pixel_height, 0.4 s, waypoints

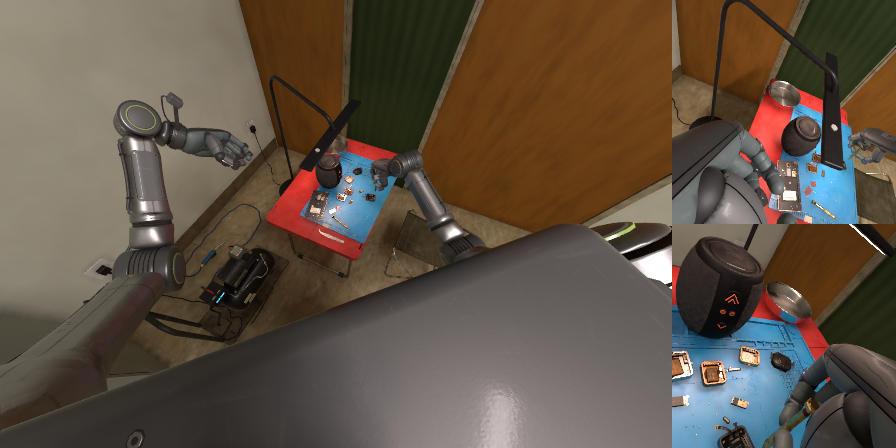R 172 727 637, 0 100 0, -32 0 95, 0, tips 22 43 128, 22 65 130, 8 54 74, -12 51 67, -26 50 60. L -252 464 486, 74 59 -31, -7 -38 -92, 10, tips 21 -36 128, 21 -76 130, 7 -52 88, -12 -48 79, -25 -47 71. Camera 804, 0 85 52, 100 0 0

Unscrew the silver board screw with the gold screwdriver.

R376184077500533500501t501504498i501496498m500499501r500500500l500500500 L248163340500499500501t500500500i500500500m500500499r500499499l500500500
